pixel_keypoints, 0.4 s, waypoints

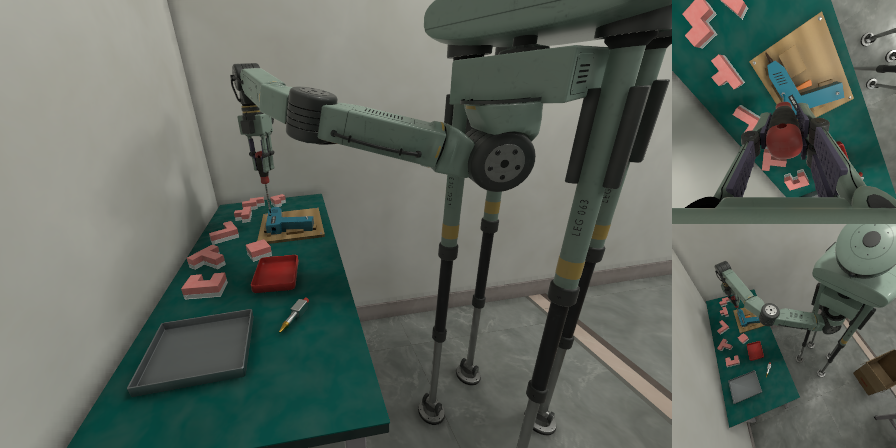R -229 -184 946, 7 91 41, 92 10 -38, 31. Base. Camera 414, -7 -91 -41

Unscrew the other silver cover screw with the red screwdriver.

R419350498426408508426412488 B500500500
